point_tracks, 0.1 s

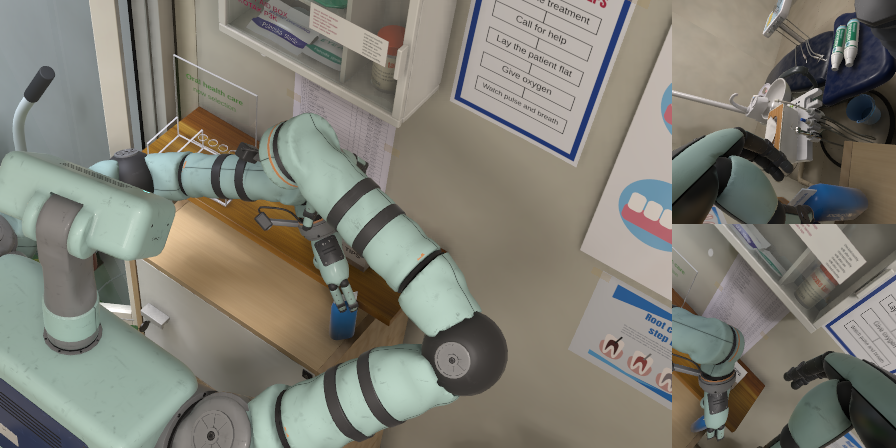R -7 -30 1327, -7 65 76, 59 -58 56, 81, tips 13 -10 103, 18 89 104, 3 90 105. L 4 109 1580, 16 56 81, -39 -72 58, 35, tips 13 -16 104, 18 -63 105, 4 -65 105. Camera 1384, 7 -65 -76
0: (336.5, 134.9, 1.237)
1: (306.5, 222.7, 1.299)
2: (351.7, 178.9, 1.356)
3: (0.013, -0.010, 0.103)
4: (0.018, 0.089, 0.104)
5: (0.003, 0.090, 0.105)
10: (324.7, 250.9, 1.483)
11: (331.0, 279.2, 1.596)
12: (344.8, 306.0, 1.564)
13: (0.013, -0.016, 0.104)
14: (0.018, -0.063, 0.105)
15: (0.004, -0.065, 0.105)

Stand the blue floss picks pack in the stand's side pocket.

0: (336.5, 134.8, 1.237)
1: (306.6, 222.6, 1.299)
2: (351.7, 178.8, 1.356)
10: (326.3, 261.5, 1.504)
11: (333.1, 289.4, 1.616)
12: (345.7, 314.2, 1.586)
13: (0.013, -0.017, 0.104)
14: (0.018, -0.062, 0.105)
15: (0.004, -0.064, 0.105)
